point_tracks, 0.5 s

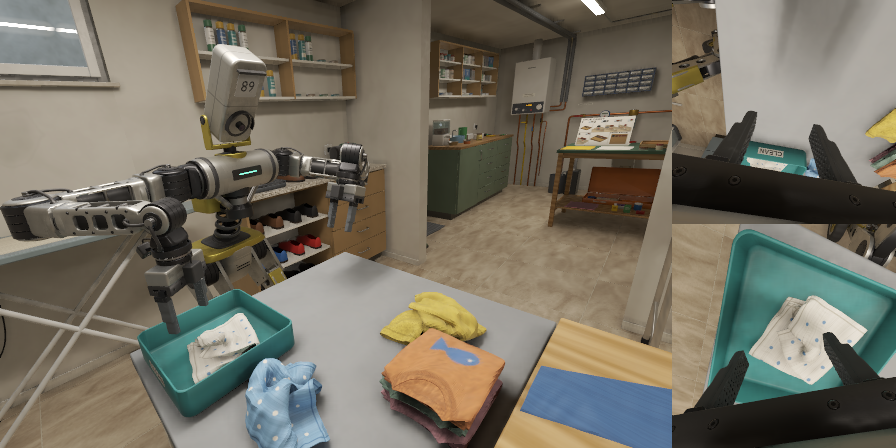R -303 183 635, 8 95 31, 18 -32 93, 85. L 10 5 901, -17 98 7, 71 17 -68, 60. Base. Camera 460, -7 -95 -31
0: (174.1, 258.9, 0.598)
1: (170.8, 328.2, 0.587)
2: (202.8, 298.0, 0.684)
10: (345.7, 183.8, 0.893)
11: (348.7, 227.0, 0.874)
12: (329.1, 222.2, 0.928)
base: (0.000, 0.000, 0.000)

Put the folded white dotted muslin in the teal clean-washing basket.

0: (177.1, 265.7, 0.600)
1: (183.6, 333.2, 0.591)
2: (197.0, 305.3, 0.683)
10: (345.6, 183.8, 0.893)
11: (348.6, 227.0, 0.874)
12: (329.0, 222.3, 0.929)
